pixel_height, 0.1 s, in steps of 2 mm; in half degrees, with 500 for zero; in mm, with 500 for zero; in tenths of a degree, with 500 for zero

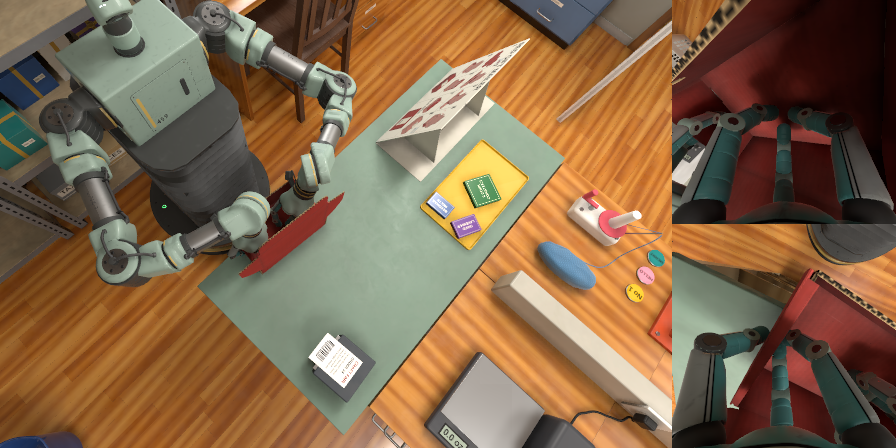R -138 1028 243, -10 99 -9, 75 14 65, 11, tips 0 -27 144, 6 -5 147, -4 -5 146. L -44 1037 312, -33 88 -35, 61 48 63, 14, tips 0 14 145, 14 -7 147, -14 -8 146. Base. Camera 1919, 9 95 29, 100 -10 0

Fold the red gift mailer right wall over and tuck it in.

R249247443500500501503t500501500i493498497m506498497 L284225437501500500513t500520506i500500500m500500501 B500500500
